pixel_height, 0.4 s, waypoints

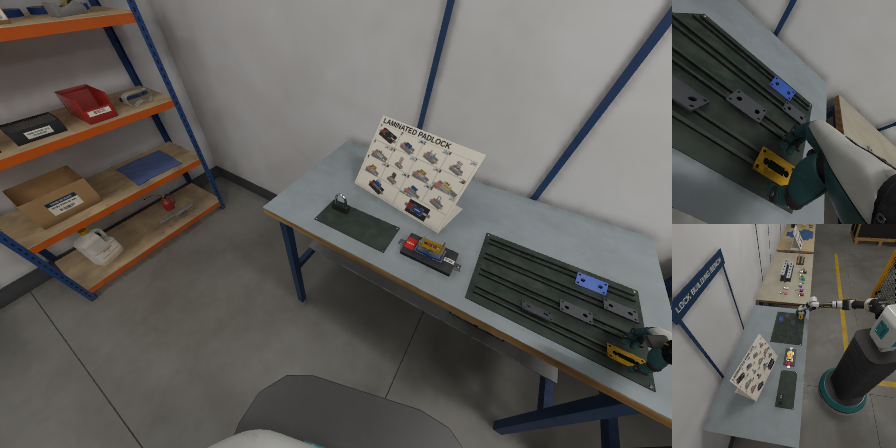R 711 656 183, 0 100 0, 56 0 83, 52, tips 15 13 124, 24 80 125, 6 80 125, -10 40 66, -21 39 60. Base. Camera 691, 0 73 69, 100 0 0

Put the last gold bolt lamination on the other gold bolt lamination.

R626356017500500500499t500499500i500501500m500499500r500500500l500500500 B500500500
